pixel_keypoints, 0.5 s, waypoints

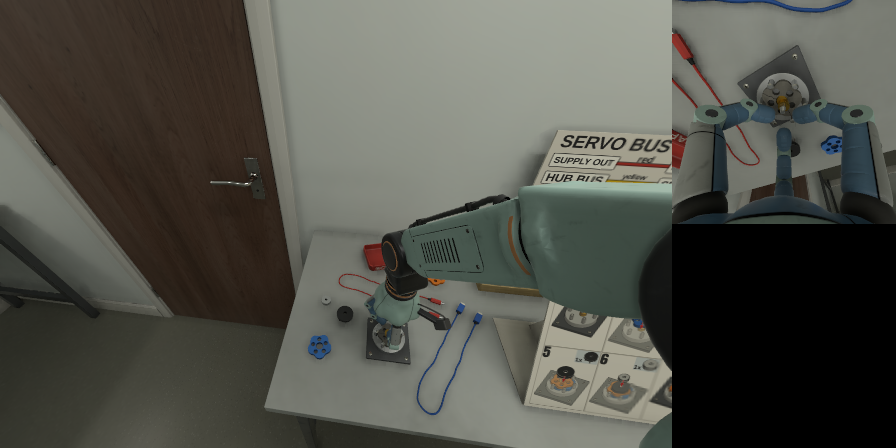R 121 232 586, 1 75 66, -92 26 -29, 22, tips 0 -20 133, 16 10 132, -16 9 132. Base. Camera 625, 0 -75 -66

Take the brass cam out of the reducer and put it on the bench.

R559621542560657538542669535t500500500i500500500m500500500
